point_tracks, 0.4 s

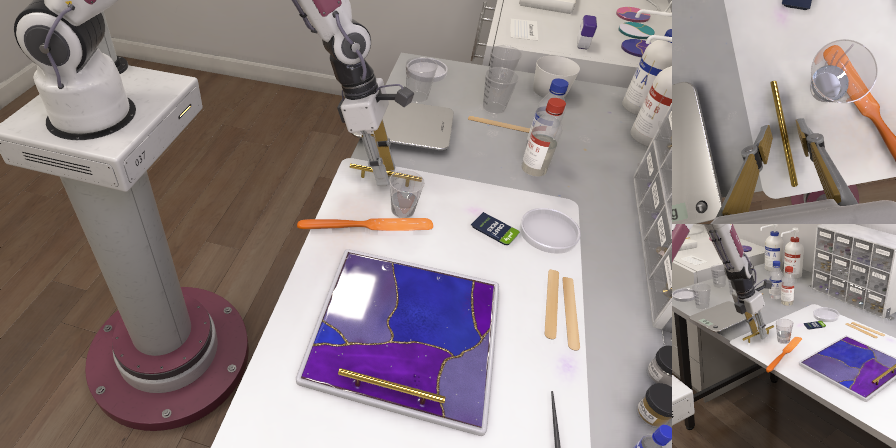R 99 -111 1100, 29 75 60, -29 66 -69, 40. Camera 721, 2 -71 -70
0: (368.5, 117.7, 1.029)
1: (387.0, 160.1, 1.121)
2: (380.2, 177.4, 1.080)

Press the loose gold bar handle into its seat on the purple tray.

0: (368.5, 117.6, 1.029)
1: (384.8, 165.6, 1.107)
2: (382.5, 171.4, 1.093)
